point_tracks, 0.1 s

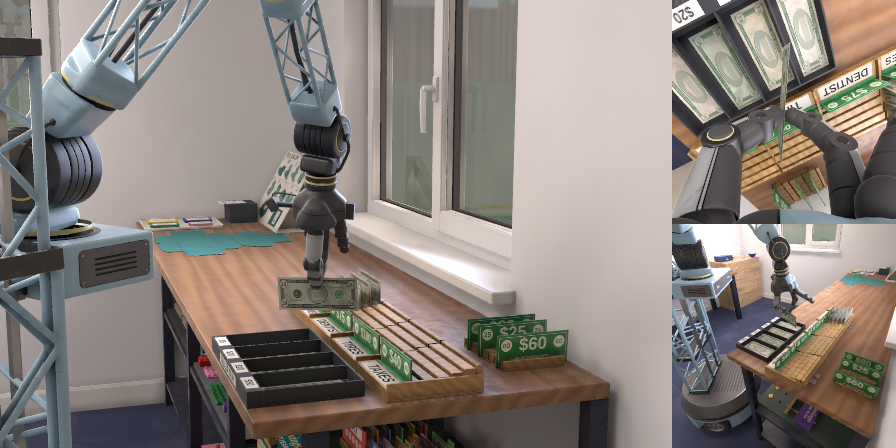R -35 97 1740, -4 94 34, 18 -33 93, 0, tips 0 -12 176, 30 125 157, 0 10 178, -30 125 157. Base. Camera 539, 0 -99 -15
0: (318.7, 214.8, 1.699)
1: (315.6, 276.1, 1.731)
2: (317.6, 272.1, 1.749)
3: (0.000, -0.012, 0.176)
4: (0.030, 0.125, 0.157)
5: (0.000, 0.010, 0.178)
6: (-0.030, 0.125, 0.157)
base: (0.000, 0.000, 0.000)

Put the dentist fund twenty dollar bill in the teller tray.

0: (313.7, 219.2, 1.658)
1: (307.4, 281.4, 1.691)
2: (307.3, 277.0, 1.710)
3: (0.000, -0.011, 0.175)
4: (0.030, 0.124, 0.158)
5: (0.000, 0.008, 0.177)
